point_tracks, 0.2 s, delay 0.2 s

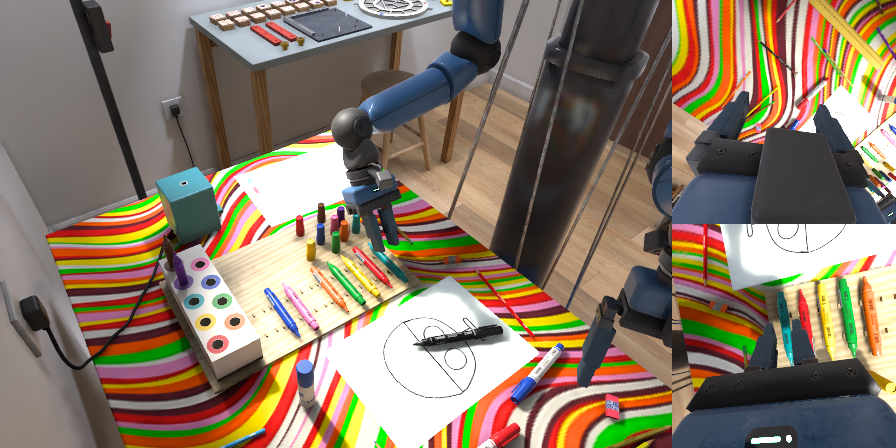R 95 35 934, 29 93 23, -84 37 -40, 23. L 313 170 501, -15 90 40, -91 -29 31, 94. Base. Camera 711, 0 -74 -67
0: (366.9, 181.9, 0.907)
1: (393.3, 237.0, 0.943)
2: (375.2, 245.6, 0.925)
10: (690.7, 289.4, 0.453)
11: (580.3, 367.8, 0.518)
12: (702.4, 411.2, 0.483)
base: (0.000, 0.000, 0.000)

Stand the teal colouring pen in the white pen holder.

0: (365.5, 194.9, 0.928)
1: (391.6, 248.0, 0.965)
2: (374.0, 256.8, 0.947)
10: (690.7, 289.7, 0.453)
11: (580.3, 368.1, 0.518)
12: (702.4, 411.6, 0.483)
